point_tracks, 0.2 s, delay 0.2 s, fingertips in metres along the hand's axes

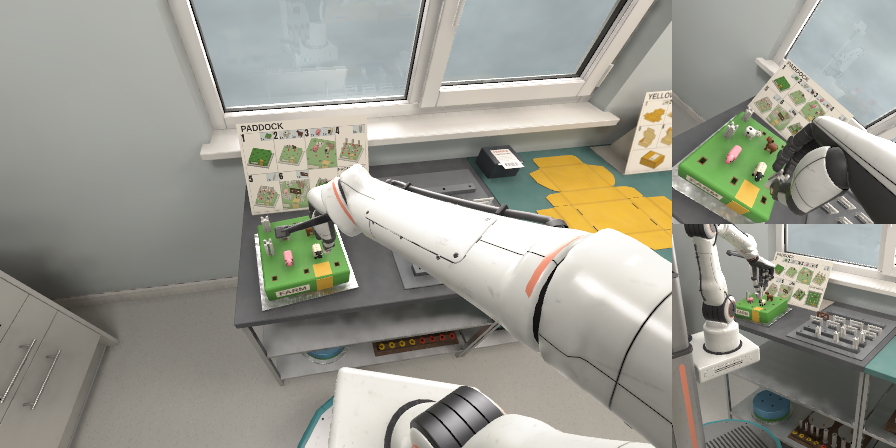R -25 32 688, 0 63 78, -25 -75 61, 14, tips 22 46 177, 34 81 178, 9 81 178, -14 61 79, -31 60 72. Base. Camera 744, 0 -65 -76
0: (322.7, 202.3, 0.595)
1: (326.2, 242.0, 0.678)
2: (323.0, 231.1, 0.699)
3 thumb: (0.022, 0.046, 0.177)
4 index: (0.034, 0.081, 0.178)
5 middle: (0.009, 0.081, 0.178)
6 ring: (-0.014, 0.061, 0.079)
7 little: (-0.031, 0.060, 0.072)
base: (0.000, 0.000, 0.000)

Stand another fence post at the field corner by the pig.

0: (276.7, 209.2, 0.570)
1: (285.2, 247.4, 0.657)
2: (283.6, 240.6, 0.669)
3 thumb: (0.022, 0.056, 0.174)
4 index: (0.033, 0.077, 0.176)
5 middle: (0.009, 0.076, 0.175)
